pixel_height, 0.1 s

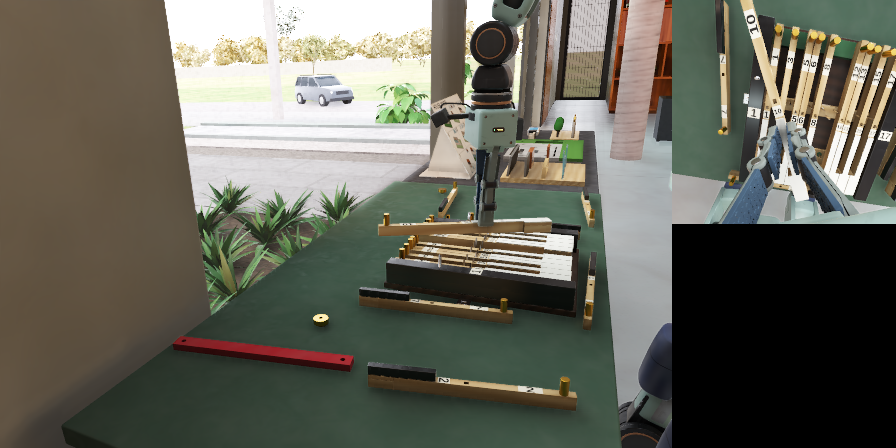R 246 278 832, -1 100 0, 0 0 100, 10. Base. Camera 405, -2 32 95, 100 5 0

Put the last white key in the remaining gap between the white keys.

R499205126500531499490 B500500500
